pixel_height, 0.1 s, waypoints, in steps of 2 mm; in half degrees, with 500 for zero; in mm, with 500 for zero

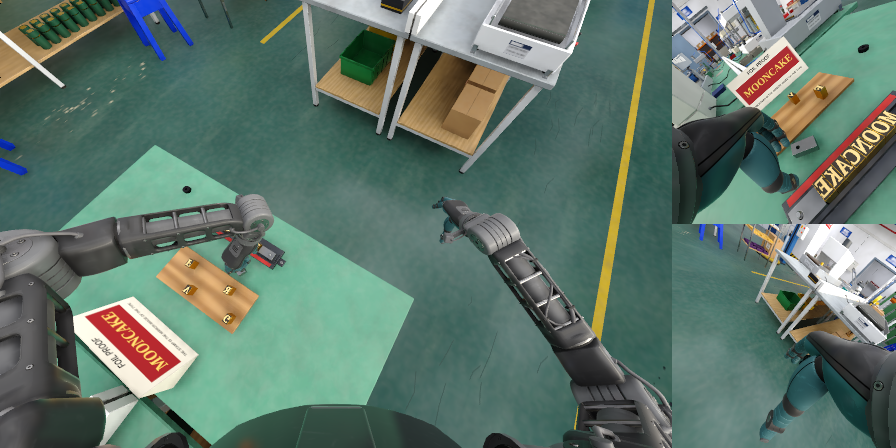R 330 664 263, 0 100 0, 0 0 100, 96, tips 15 -12 123, 21 106 124, 4 106 125, -13 107 122. L -278 682 153, 0 100 1, 71 0 70, 44, tips 15 -17 124, 24 -76 125, 6 -77 125, -10 -40 65. Camera 1564, 0 93 36, 100 0 0

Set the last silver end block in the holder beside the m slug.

R438222450500502500500 L237260440499511500501t500500500i500500500m500500500r500500499
